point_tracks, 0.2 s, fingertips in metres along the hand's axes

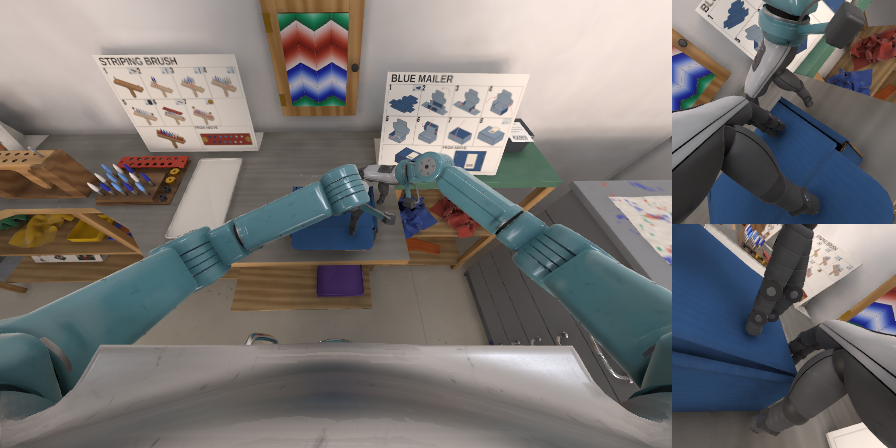R 95 -95 690, -19 42 89, -82 -56 9, 80, tips 15 -1 125, 21 94 125, 4 94 125. L 52 -26 589, -1 57 82, -24 80 -55, 93, tips 15 5 124, 21 -102 125, 4 -102 125. Base. Head 0 57. Camera 582, 0 -54 -84
0: (380.1, 166.9, 0.584)
1: (379.3, 201.1, 0.685)
2: (352.3, 183.3, 0.694)
3 thumb: (0.015, -0.001, 0.125)
4 index: (0.021, 0.094, 0.125)
5 middle: (0.004, 0.094, 0.125)
10: (359.2, 180.2, 0.490)
11: (350.6, 230.8, 0.558)
12: (358.6, 197.5, 0.620)
13 thumb: (0.015, 0.005, 0.124)
14 index: (0.021, -0.102, 0.125)
15 middle: (0.004, -0.102, 0.125)
base: (0.000, 0.000, 0.000)
head: (0.002, 0.999)

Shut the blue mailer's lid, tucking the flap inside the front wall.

0: (379.8, 169.5, 0.587)
1: (379.1, 203.1, 0.688)
2: (352.1, 185.4, 0.697)
4 index: (0.021, 0.094, 0.126)
10: (362.0, 192.2, 0.474)
11: (353.4, 241.6, 0.546)
12: (361.3, 205.9, 0.604)
13 thumb: (0.017, 0.004, 0.124)
14 index: (0.021, -0.102, 0.126)
head: (0.003, 0.998)
